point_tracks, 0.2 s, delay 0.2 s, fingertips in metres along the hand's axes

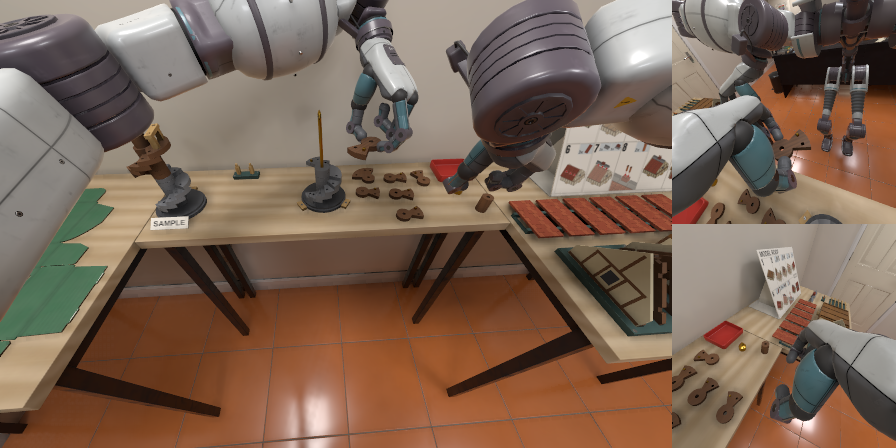R 255 -66 426, -8 42 90, 98 -12 14, 27, tips 24 25 133, 25 91 135, 9 55 93. L 67 -148 445, -20 81 56, -67 -52 52, 18, tips 25 -32 133, 26 -84 135, 9 -56 79. Base. Camera 432, 0 -68 -73
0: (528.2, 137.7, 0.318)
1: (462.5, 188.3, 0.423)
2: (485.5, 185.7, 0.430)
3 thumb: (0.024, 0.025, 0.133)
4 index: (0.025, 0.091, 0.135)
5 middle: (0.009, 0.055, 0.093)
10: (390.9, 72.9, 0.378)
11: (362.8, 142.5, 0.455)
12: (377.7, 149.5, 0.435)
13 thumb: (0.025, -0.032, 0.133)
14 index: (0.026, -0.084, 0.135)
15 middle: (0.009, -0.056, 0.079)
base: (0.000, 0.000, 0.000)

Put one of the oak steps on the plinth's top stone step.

0: (528.1, 137.5, 0.318)
1: (462.3, 188.1, 0.423)
2: (485.5, 185.6, 0.430)
5 middle: (0.009, 0.055, 0.092)
10: (382.7, 62.1, 0.378)
11: (355.5, 132.1, 0.457)
12: (361.1, 136.9, 0.443)
13 thumb: (0.026, -0.039, 0.131)
14 index: (0.027, -0.077, 0.133)
15 middle: (0.009, -0.055, 0.079)
